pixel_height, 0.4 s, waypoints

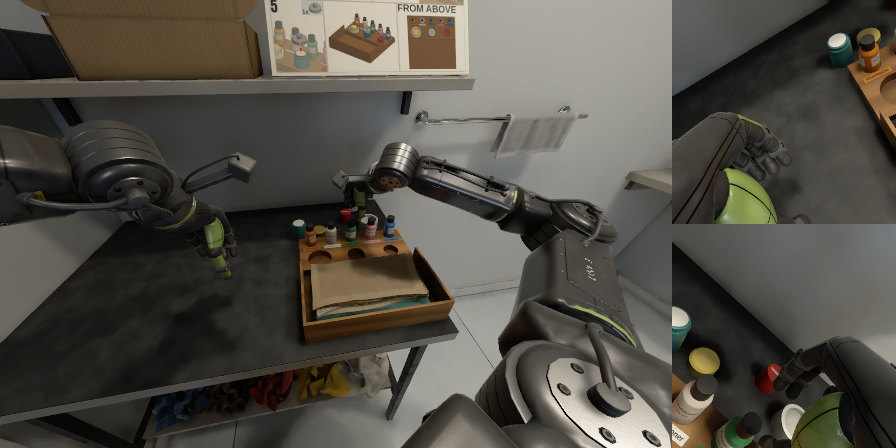R 51 324 517, -6 98 17, -32 -18 93, 41, tips 15 19 124, 23 75 126, 6 75 125, -10 40 66, -21 39 60. L -192 284 285, 14 99 -10, 32 -14 -94, 46, tips 15 -16 124, 21 -77 125, 4 -78 125, -13 -78 122, -28 -80 109. Base. Head -33 35. Camera 444, 0 58 81, 100 0 0

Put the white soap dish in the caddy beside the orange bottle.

R362201120493501498521t500488500i500512500m500512500r500500500l500500499 L227260160500500500499t500500500i500499499m500500500r500500500l500501500 B500500500 E500500
